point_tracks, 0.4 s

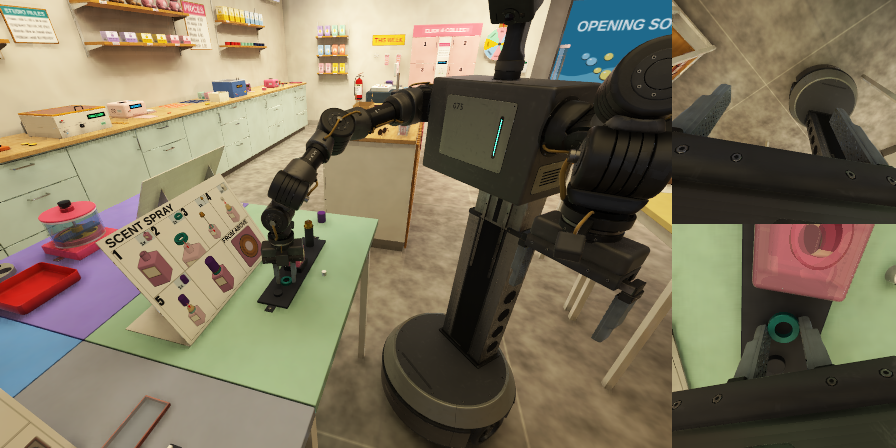R -145 157 880, 1 87 50, 99 -7 10, 33. L 317 112 437, 1 87 49, -45 -44 78, 110. Base. Camera 592, -1 -87 -49
0: (281.0, 242.6, 0.820)
1: (275.9, 277.9, 0.877)
2: (294.3, 276.3, 0.883)
10: (587.3, 229.3, 0.378)
11: (513.4, 275.0, 0.488)
12: (605.8, 333.0, 0.387)
base: (0.000, 0.000, 0.000)

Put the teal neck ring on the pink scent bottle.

0: (280.2, 223.6, 0.803)
1: (276.7, 261.4, 0.858)
2: (291.9, 258.9, 0.867)
10: (587.4, 229.3, 0.378)
11: (513.4, 275.1, 0.488)
12: (605.9, 333.1, 0.387)
